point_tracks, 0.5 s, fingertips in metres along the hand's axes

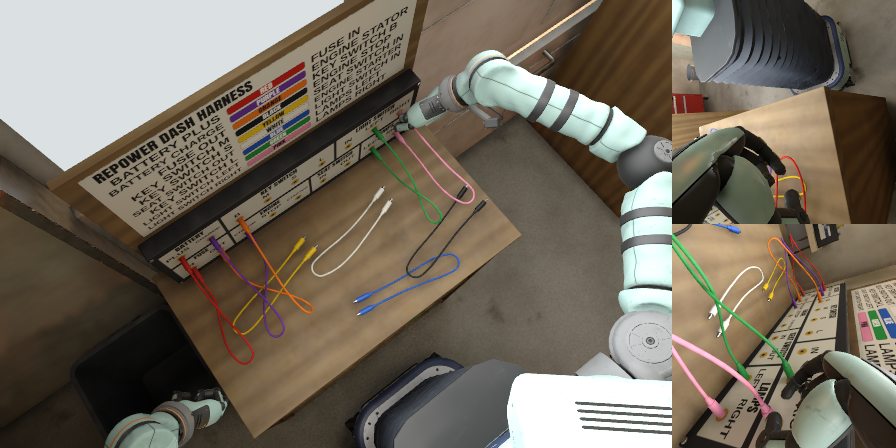R 146 -209 1048, -19 -12 97, -88 46 -12, 11, tips 16 23 90, 15 55 92, 6 37 54. L -233 282 888, -38 -20 90, -91 -11 -40, 10, tips 14 -23 90, 14 -56 91, 5 -36 63. Base. Camera 1075, 0 -31 -95
0: (430.9, 112.5, 0.931)
1: (415.3, 114.1, 1.050)
2: (401.9, 120.8, 1.046)
3 thumb: (0.016, 0.023, 0.090)
4 index: (0.015, 0.055, 0.092)
5 middle: (0.006, 0.037, 0.054)
10: (207.2, 430.8, 0.779)
11: (186.6, 391.3, 0.882)
12: (205.0, 391.0, 0.894)
13 thumb: (0.014, -0.023, 0.090)
14 index: (0.014, -0.056, 0.091)
15 middle: (0.005, -0.036, 0.063)
base: (0.000, 0.000, 0.000)

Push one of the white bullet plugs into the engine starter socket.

0: (411.8, 127.8, 0.886)
1: (426.0, 117.1, 0.997)
2: (389.8, 126.7, 1.007)
3 thumb: (0.014, -0.003, 0.104)
4 index: (0.013, 0.081, 0.104)
5 middle: (0.006, 0.037, 0.062)
10: (207.2, 431.4, 0.779)
11: (186.6, 391.8, 0.881)
12: (205.0, 391.5, 0.894)
15 middle: (0.005, -0.037, 0.063)
